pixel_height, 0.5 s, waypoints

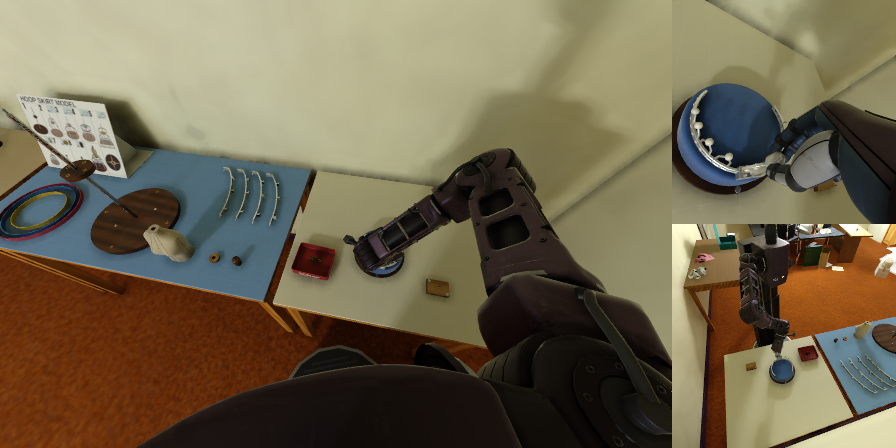R 142 639 307, 0 100 1, 75 0 66, 7, tips 13 28 104, 20 48 105, 6 48 105, -8 36 47, -18 35 43. Base. Head -10 56. Camera 753, 0 83 56, 100 0 0

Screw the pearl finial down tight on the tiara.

R381257114499481500508t500495500i500505500m500505500r500499501l500500500 B500500500 E500499
